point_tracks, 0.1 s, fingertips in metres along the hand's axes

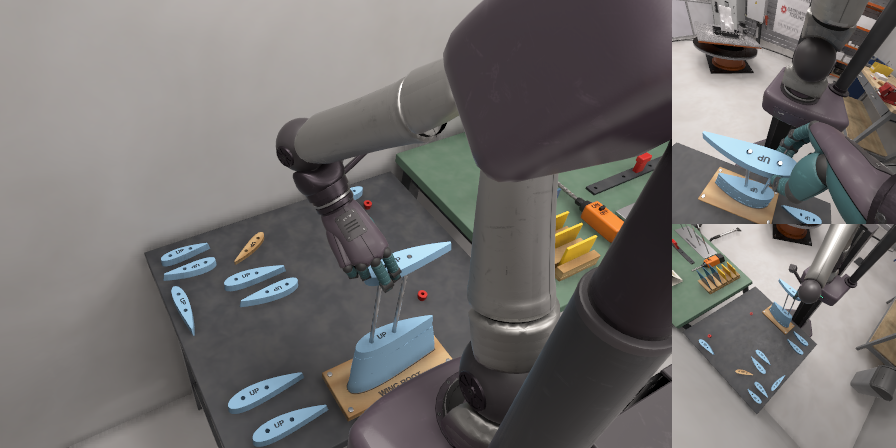R 71 71 888, 27 57 78, 44 65 -62, 28, tips 15 26 124, 24 69 126, 6 69 125, -10 43 56, -22 42 51. Base. Camera 1041, 4 -71 -71
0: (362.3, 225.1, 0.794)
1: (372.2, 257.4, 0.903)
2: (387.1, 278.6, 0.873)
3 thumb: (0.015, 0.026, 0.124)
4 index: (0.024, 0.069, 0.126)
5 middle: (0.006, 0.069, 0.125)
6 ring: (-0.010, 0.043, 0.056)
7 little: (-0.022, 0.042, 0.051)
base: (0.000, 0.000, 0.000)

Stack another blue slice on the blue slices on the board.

0: (361.3, 228.7, 0.797)
1: (373.4, 263.3, 0.901)
2: (383.7, 278.1, 0.881)
3 thumb: (0.018, 0.049, 0.117)
4 index: (0.023, 0.056, 0.122)
5 middle: (0.006, 0.059, 0.122)
6 ring: (-0.010, 0.043, 0.055)
